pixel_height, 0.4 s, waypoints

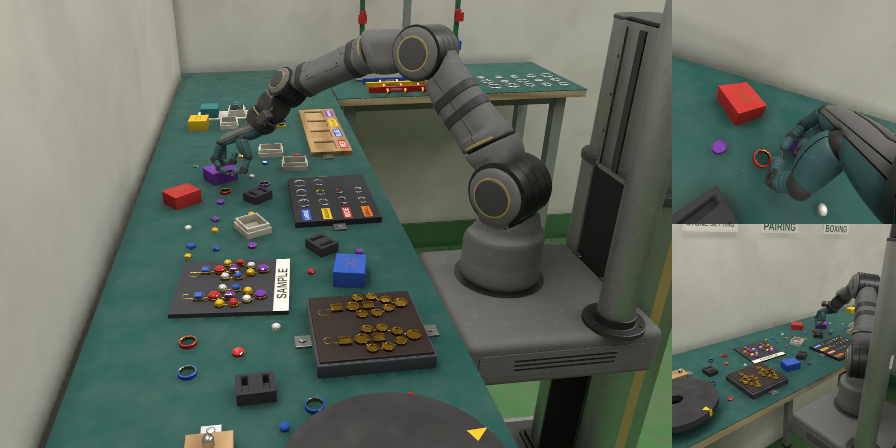R -219 470 1169, -12 94 -31, -94 0 34, 4, tips 15 26 90, 15 50 92, 6 36 57. Base. Camera 504, 0 45 90, 100 0 0

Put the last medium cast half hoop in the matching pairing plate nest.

R297180030499438499496t500504499i501495498m500501498 B500500500
